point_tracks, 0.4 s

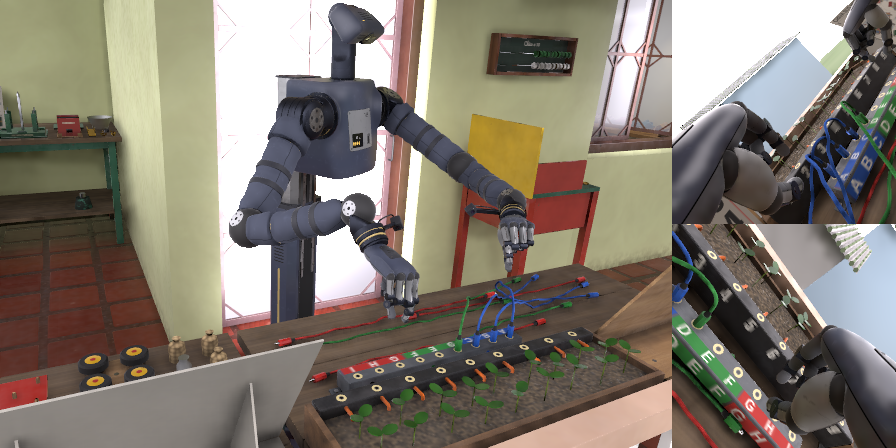R 121 174 1033, -3 100 6, 68 6 -73, 8, tips 15 31 124, 15 63 125, 6 44 75, -10 40 66, -21 39 60. L 392 88 1212, -9 93 -36, 24 37 90, 15, tips 15 -26 124, 15 -68 125, 7 -44 74, -10 -40 66, -22 -39 60. Base. Camera 611, 4 -95 -32
0: (399.7, 251.1, 1.025)
1: (392.3, 311.5, 1.043)
2: (403.2, 314.2, 1.023)
3: (0.015, 0.031, 0.124)
4: (0.015, 0.063, 0.125)
5: (0.006, 0.044, 0.075)
6: (-0.010, 0.040, 0.066)
7: (-0.021, 0.039, 0.060)
10: (506.8, 212.9, 1.255)
11: (507.6, 264.0, 1.227)
12: (508.3, 259.2, 1.196)
13: (0.015, -0.026, 0.124)
14: (0.015, -0.068, 0.125)
15: (0.007, -0.044, 0.074)
16: (-0.010, -0.040, 0.066)
17: (-0.022, -0.039, 0.060)
base: (0.000, 0.000, 0.000)

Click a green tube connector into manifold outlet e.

0: (390.8, 264.4, 1.057)
1: (374.3, 323.8, 1.049)
2: (386.2, 326.4, 1.032)
3: (0.015, 0.030, 0.124)
5: (0.006, 0.043, 0.075)
10: (506.8, 212.9, 1.255)
11: (507.6, 264.0, 1.228)
12: (508.4, 259.2, 1.196)
15: (0.006, -0.044, 0.074)
16: (-0.010, -0.039, 0.066)
17: (-0.021, -0.039, 0.060)
